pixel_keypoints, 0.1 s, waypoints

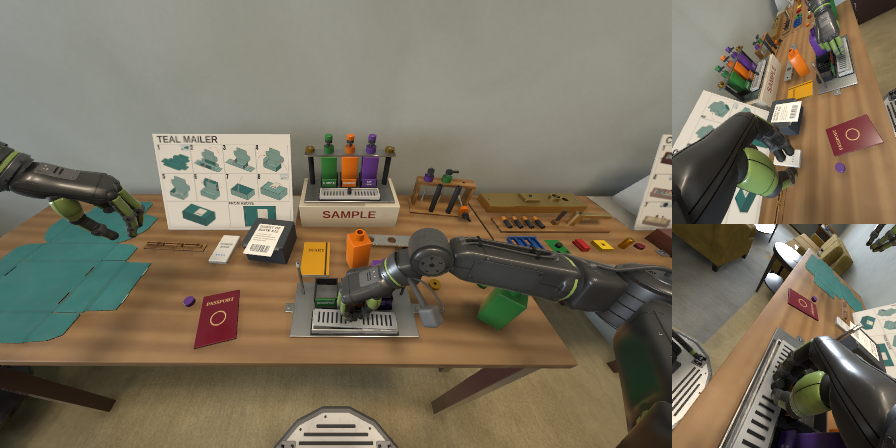R 43 198 494, -5 75 66, -100 -5 -2, 4, tips 16 36 124, 23 58 126, 6 51 125, -10 43 56, -22 42 51. L -398 13 415, 0 73 68, -88 32 -34, 14, tips 15 -32 124, 23 -61 126, 7 -61 125, -10 -40 66, -21 -39 59. Base. Head 0 43. Camera 530, 0 -73 -68

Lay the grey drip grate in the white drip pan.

R526588510522635508514634508t503508498i498490497m499500500r500499501l501499501 L233424498t500500500i500499500m500499499r500500500l500500500 B500500500 E500500
